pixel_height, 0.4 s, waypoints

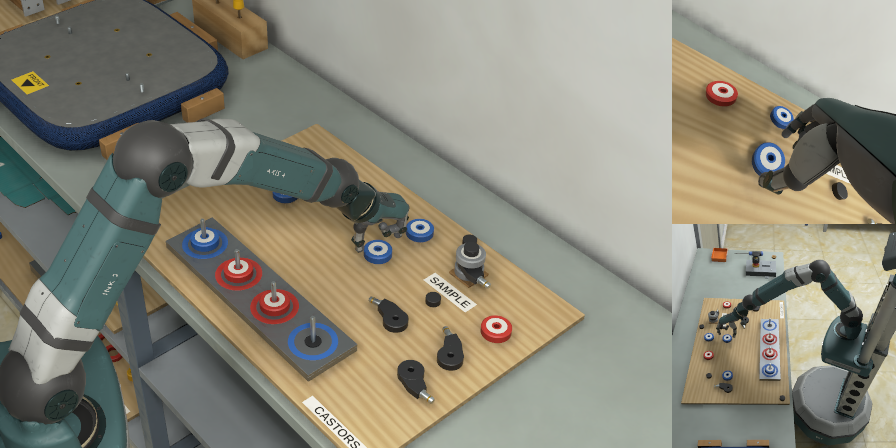R 74 1211 1343, -8 99 15, 89 0 46, 40, tips 15 9 124, 15 84 125, 6 44 74. Base. Camera 1264, 0 66 75, 100 0 0

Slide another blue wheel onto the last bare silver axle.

R378244037500500500501t500500500i500500500m500500499 B500500500
